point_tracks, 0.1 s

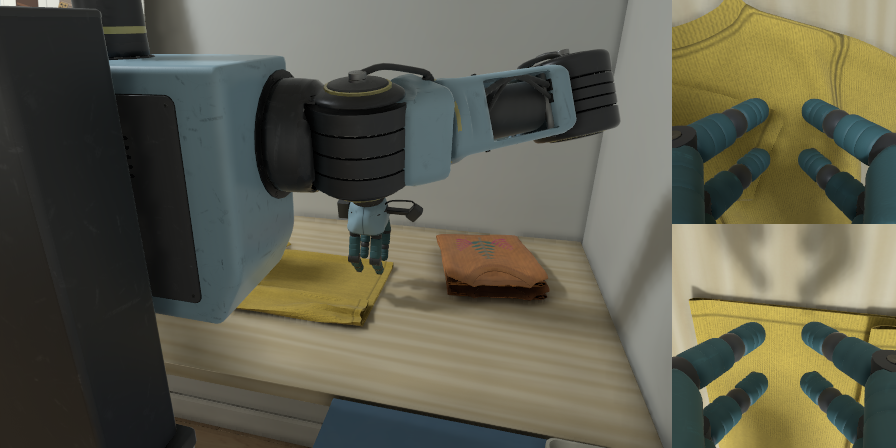R 65 65 891, 9 81 57, -28 57 -77, 21, tips 19 -19 131, 19 19 131, -19 19 131, -19 -19 131. L -254 26 1001, 11 81 57, 44 -56 71, 19, tips 18 18 131, 19 -17 131, -19 -17 130, -19 18 131. Base. Camera 465, -2 -93 -38
0: (367.2, 203.6, 0.822)
1: (373.2, 251.6, 0.907)
2: (368.0, 265.8, 0.875)
3: (0.019, -0.019, 0.131)
4: (0.019, 0.019, 0.131)
5: (-0.019, 0.019, 0.131)
6: (-0.019, -0.019, 0.131)
10: (195.3, 185.4, 0.933)
11: (217.1, 230.0, 1.015)
12: (205.3, 241.0, 0.987)
13: (0.018, 0.018, 0.131)
14: (0.019, -0.017, 0.131)
15: (-0.019, -0.017, 0.130)
16: (-0.019, 0.018, 0.131)
base: (0.000, 0.000, 0.000)

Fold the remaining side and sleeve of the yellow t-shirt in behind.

0: (371.6, 193.6, 0.859)
1: (376.0, 244.6, 0.936)
2: (370.8, 256.6, 0.902)
6: (-0.019, -0.020, 0.131)
10: (217.5, 175.9, 0.981)
11: (236.8, 222.5, 1.055)
12: (222.7, 231.6, 1.027)
13: (0.018, 0.019, 0.131)
14: (0.019, -0.019, 0.131)
15: (-0.019, -0.019, 0.131)
16: (-0.019, 0.019, 0.131)
